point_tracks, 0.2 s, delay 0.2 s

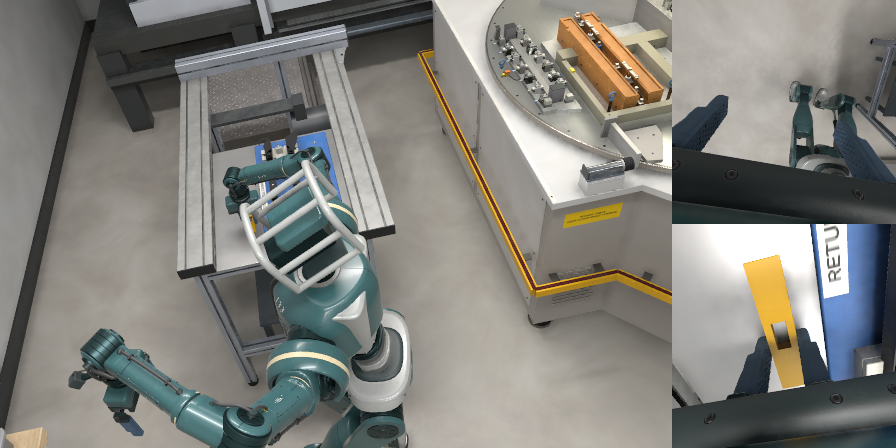R -302 -11 2168, 15 66 73, 97 -22 0, 27. L -391 366 1261, 14 67 73, 7 -74 67, 110. Base. Camera 1560, -14 -67 -73
0: (240.1, 196.2, 2.080)
1: (242.6, 221.5, 2.168)
2: (255.7, 218.4, 2.168)
10: (121.3, 373.0, 1.173)
11: (152.6, 373.1, 1.304)
12: (135.1, 432.5, 1.217)
base: (0.000, 0.000, 0.000)

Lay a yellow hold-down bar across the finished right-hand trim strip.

0: (244.5, 185.7, 2.036)
1: (248.3, 212.6, 2.120)
2: (258.4, 208.2, 2.127)
10: (121.4, 373.1, 1.173)
11: (152.6, 373.1, 1.304)
12: (135.2, 432.6, 1.217)
